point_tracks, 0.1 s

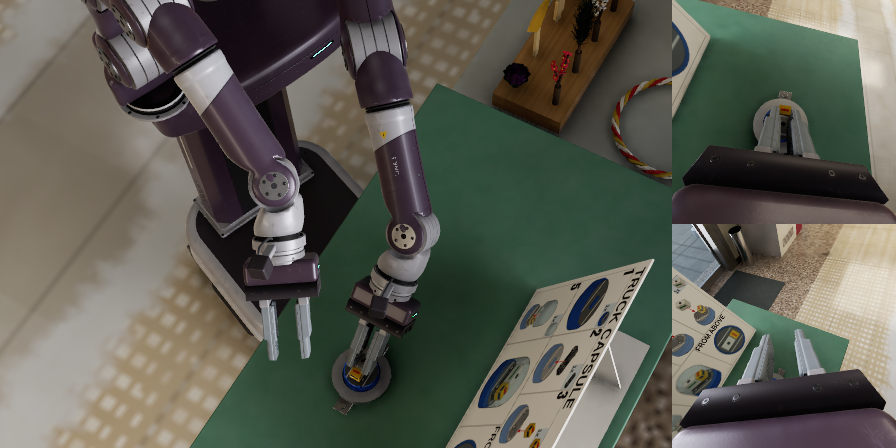R -62 164 1456, 8 98 19, -100 7 7, 32. L 40 207 1659, -32 88 35, -85 -43 30, 15. Camera 1614, -8 -47 -88
0: (279.9, 258.8, 1.434)
1: (307.6, 345.6, 1.454)
2: (268.9, 348.1, 1.458)
10: (387.9, 292.0, 1.617)
11: (351.2, 354.7, 1.665)
12: (371.1, 365.6, 1.654)

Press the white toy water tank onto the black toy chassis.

0: (279.9, 258.9, 1.434)
1: (307.7, 345.7, 1.454)
2: (268.9, 348.2, 1.458)
10: (387.2, 292.3, 1.618)
11: (347.4, 353.0, 1.668)
12: (374.4, 367.7, 1.653)
